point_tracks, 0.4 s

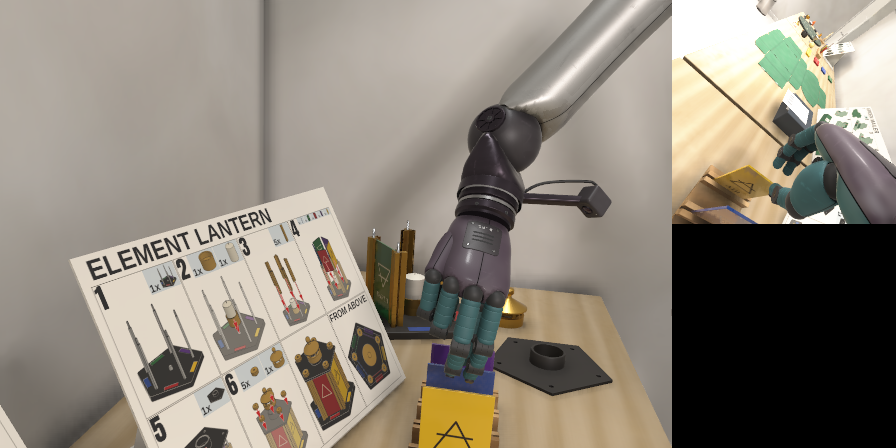R 124 132 617, -21 95 25, -23 20 -95, 16, tips 15 31 124, 24 62 125, 6 62 125, -10 40 66, -21 39 59. Base. Camera 1255, 3 -96 -26
0: (496.0, 242.9, 0.587)
1: (463.1, 351.5, 0.634)
2: (461.5, 366.5, 0.599)
3: (0.015, 0.031, 0.124)
4: (0.024, 0.062, 0.125)
5: (0.006, 0.062, 0.125)
6: (-0.010, 0.040, 0.066)
7: (-0.021, 0.039, 0.059)
base: (0.000, 0.000, 0.000)

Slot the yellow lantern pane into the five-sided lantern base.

0: (492.1, 274.7, 0.593)
1: (459.8, 379.9, 0.640)
2: (458.4, 396.6, 0.605)
6: (-0.010, 0.040, 0.065)
